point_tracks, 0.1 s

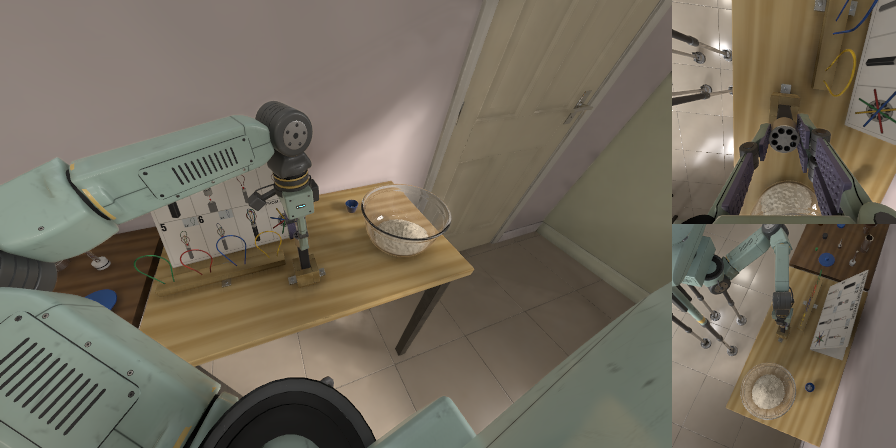R -82 29 520, 0 73 69, -42 -62 66, 32. Base. Camera 543, 0 -73 -69
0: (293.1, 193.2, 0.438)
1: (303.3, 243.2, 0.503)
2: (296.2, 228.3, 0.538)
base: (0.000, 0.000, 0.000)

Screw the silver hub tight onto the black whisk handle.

0: (293.1, 193.3, 0.438)
1: (300.2, 238.6, 0.513)
2: (299.1, 232.5, 0.527)
